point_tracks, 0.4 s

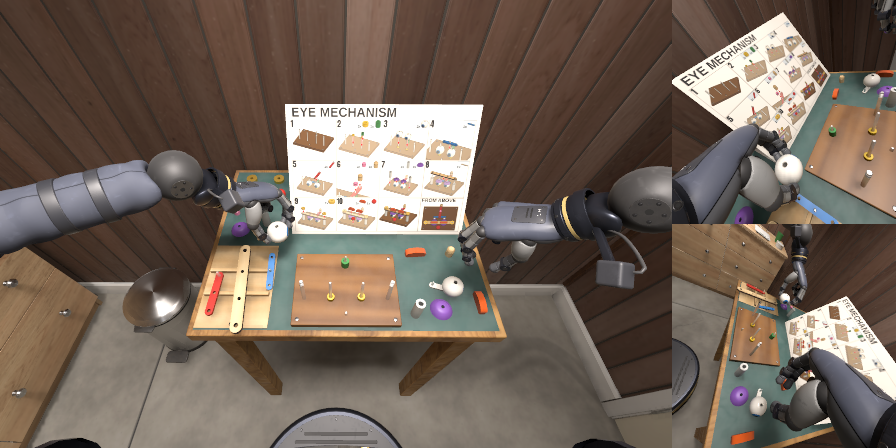R 249 63 508, 0 61 79, -87 -39 30, 24, tips 15 27 124, 23 66 126, 7 66 125, -10 40 66, -22 39 60. L -121 11 615, 19 72 66, -63 61 -48, 36, tips 15 -20 124, 24 -73 125, 6 -71 125, -10 -43 56, -22 -42 51. Base. Head 0 52. Camera 1473, 0 -61 -79
0: (516.5, 214.9, 0.413)
1: (496.0, 265.7, 0.502)
2: (469.5, 254.6, 0.515)
3: (0.015, 0.027, 0.124)
4: (0.023, 0.066, 0.126)
5: (0.007, 0.066, 0.125)
6: (-0.010, 0.040, 0.066)
7: (-0.022, 0.039, 0.060)
10: (253.8, 180.5, 0.536)
11: (265.3, 237.2, 0.602)
12: (285.3, 220.2, 0.629)
13: (0.015, -0.020, 0.124)
14: (0.024, -0.073, 0.125)
15: (0.006, -0.071, 0.125)
16: (-0.010, -0.043, 0.056)
17: (-0.022, -0.042, 0.051)
base: (0.000, 0.000, 0.000)
head: (0.001, 0.909)

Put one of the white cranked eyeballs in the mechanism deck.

0: (516.7, 214.9, 0.414)
1: (496.1, 265.7, 0.502)
2: (469.7, 254.5, 0.515)
3: (0.014, 0.027, 0.124)
5: (0.007, 0.067, 0.125)
7: (-0.022, 0.039, 0.059)
10: (278.7, 192.4, 0.512)
11: (280.2, 247.7, 0.581)
12: (301.1, 241.8, 0.590)
13: (0.016, -0.035, 0.121)
14: (0.023, -0.065, 0.124)
15: (0.006, -0.064, 0.123)
17: (-0.021, -0.041, 0.051)
head: (0.000, 0.907)
